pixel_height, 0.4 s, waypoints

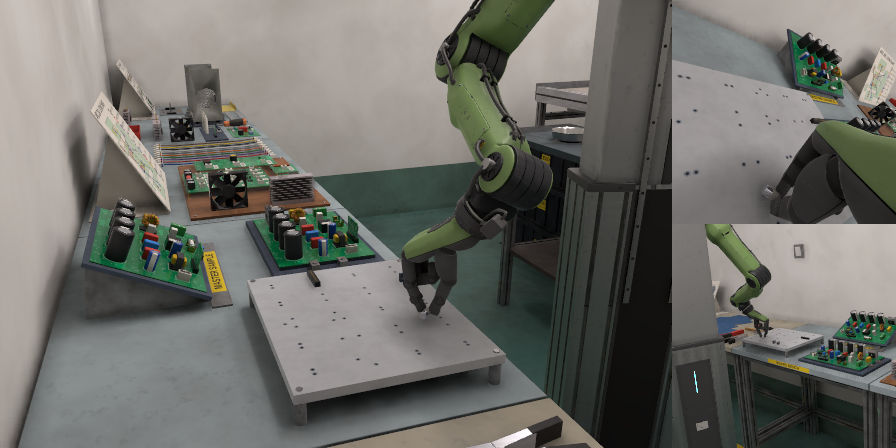R 124 389 766, 2 100 4, -87 0 49, 0, tips 15 39 124, 16 58 126, 7 45 63, -11 43 56. Base. Camera 414, -1 33 94, 100 2 0

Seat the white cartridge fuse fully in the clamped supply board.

R425297036498497501500t501510496i502489496m500500500r500500500 B500500500
